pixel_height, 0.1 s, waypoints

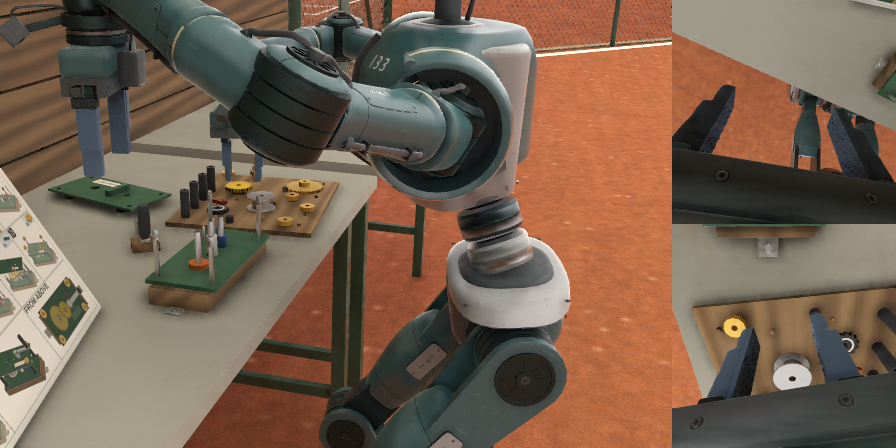R -163 438 1416, 0 100 0, -100 0 4, 45. L -247 241 849, 0 100 0, 6 0 100, 80. Base. Camera 559, 1 35 94, 100 -2 0

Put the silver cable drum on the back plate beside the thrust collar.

R252164115500500500526 L107153317500500500500 B500500500
